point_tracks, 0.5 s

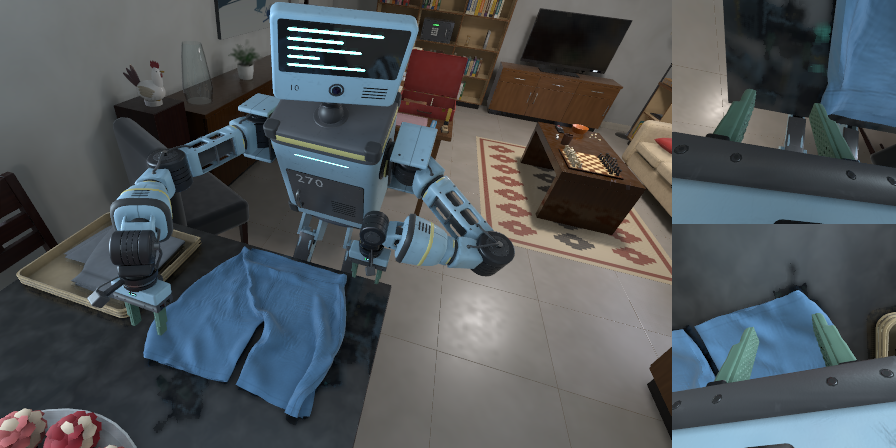R -426 227 791, -12 87 48, -95 -25 21, 60. L 91 158 1059, -5 71 71, -95 -26 19, 60. Base. Camera 1610, 10 -79 -60
0: (139.8, 281.3, 0.733)
1: (162.5, 328.2, 0.782)
2: (133.2, 317.4, 0.799)
10: (369.6, 249.2, 0.974)
11: (352.4, 271.2, 1.066)
12: (377.8, 278.7, 1.051)
base: (0.000, 0.000, 0.000)

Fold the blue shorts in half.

0: (118.1, 283.0, 0.738)
1: (143.5, 327.2, 0.795)
2: (114.9, 316.0, 0.811)
10: (369.6, 249.3, 0.974)
11: (352.4, 271.3, 1.066)
12: (377.8, 278.8, 1.051)
